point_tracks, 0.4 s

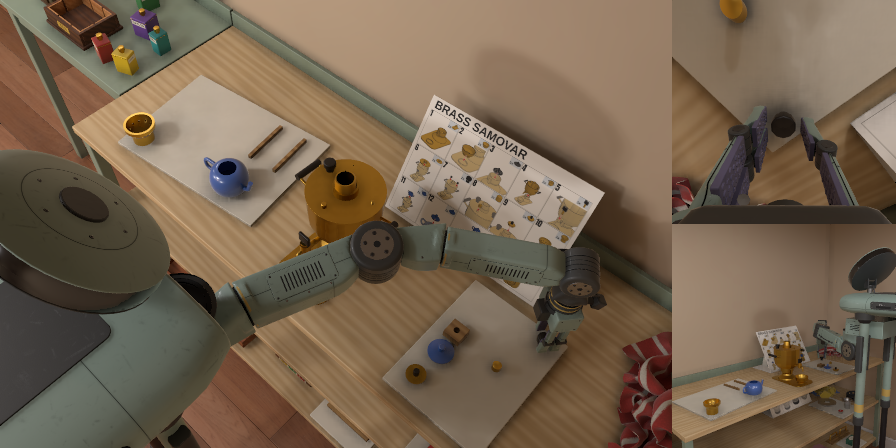R 433 230 1389, 1 58 81, -12 -81 58, 37. Base. Camera 1311, -1 -58 -81
0: (560.0, 305.9, 1.291)
1: (548.7, 346.5, 1.372)
2: (540.5, 321.8, 1.405)
base: (0.000, 0.000, 0.000)

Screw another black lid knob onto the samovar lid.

0: (559.0, 307.6, 1.297)
1: (547.9, 348.0, 1.378)
2: (539.8, 323.2, 1.411)
